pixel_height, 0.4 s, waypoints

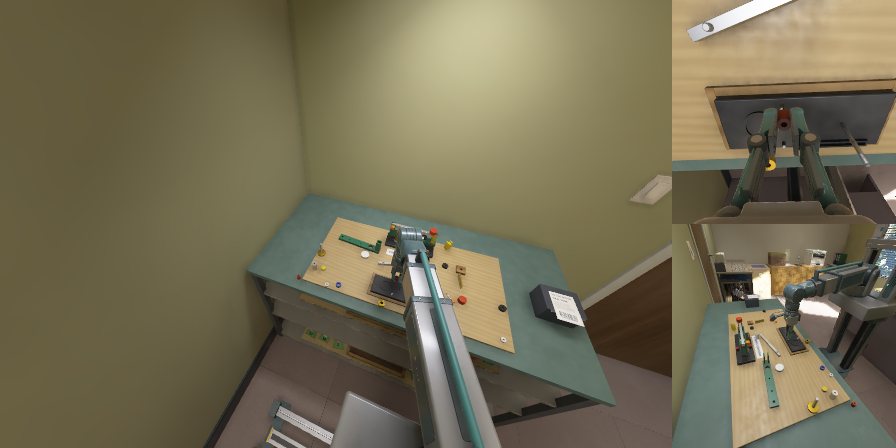R 245 773 511, 1 100 0, 93 -1 -36, 14. Base. Camera 844, 0 69 73, 100 0 0

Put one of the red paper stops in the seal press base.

R394277067500501501486 B500500500
